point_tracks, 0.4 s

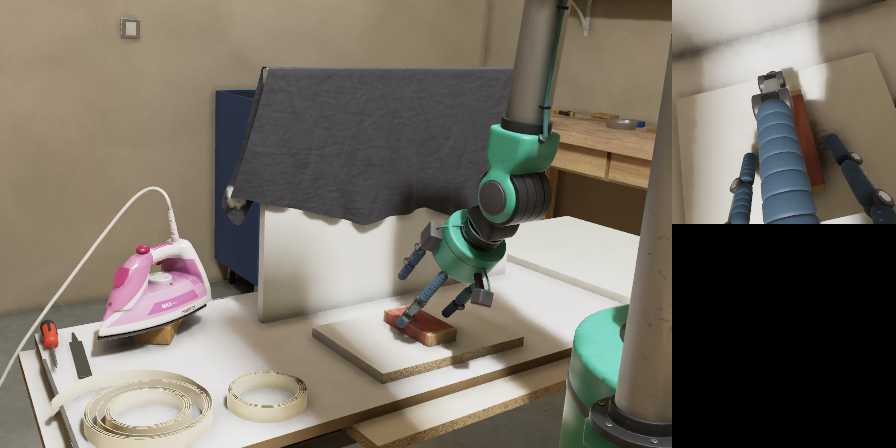R 139 133 1308, -38 59 71, 53 -49 69, 97. Camera 566, 5 -96 -26
0: (452.0, 262.4, 1.223)
1: (400.6, 321.6, 1.268)
2: (432.4, 282.5, 1.349)

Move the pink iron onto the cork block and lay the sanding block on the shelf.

0: (465.7, 225.5, 1.187)
1: (410.7, 290.3, 1.227)
2: (445.8, 247.8, 1.317)
